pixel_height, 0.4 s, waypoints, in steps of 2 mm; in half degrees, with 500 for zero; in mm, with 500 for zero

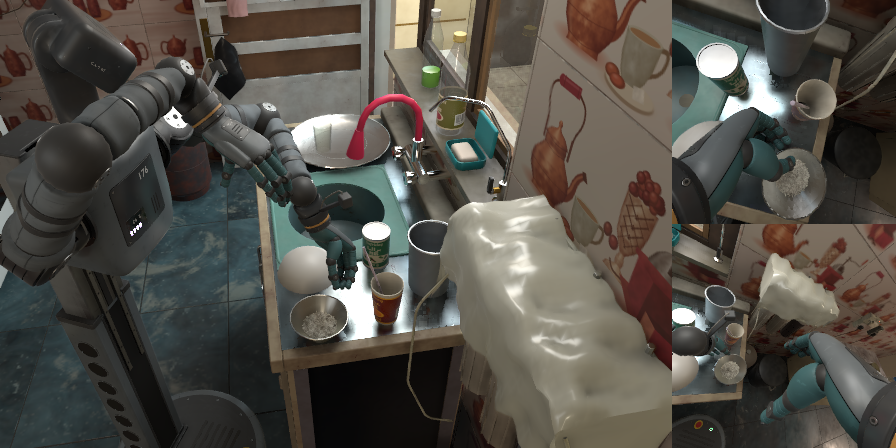R -153 559 775, 0 100 0, 95 0 -31, 96, tips 15 -12 123, 21 106 124, 4 106 125, -13 107 122, -28 104 102. L -13 875 846, 0 72 -70, -62 -54 -56, 18, tips 15 -30 124, 21 -63 125, 4 -64 125, -12 -65 122, -28 -66 109. Camera 1763, -2 64 77, 100 3 0

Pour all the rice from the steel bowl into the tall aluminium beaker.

R255186602500500500500 L340289434500500500501t500501499i500500500m500498500r500499500l500500500
